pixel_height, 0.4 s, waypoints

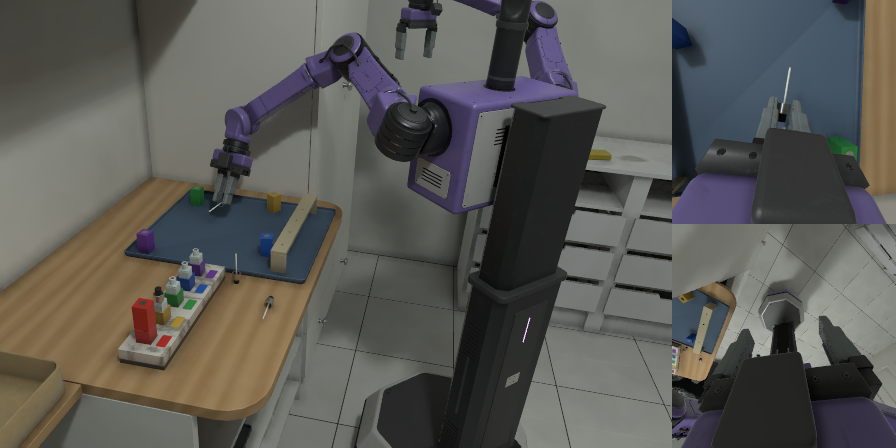R 242 285 1635, 0 100 0, 84 0 54, 94. L -258 629 1322, -20 88 -44, -92 -1 40, 19. Base. Camera 704, 3 46 89, 100 -6 0

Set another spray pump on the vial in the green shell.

R413053418 L212196123539466490494 B500500500
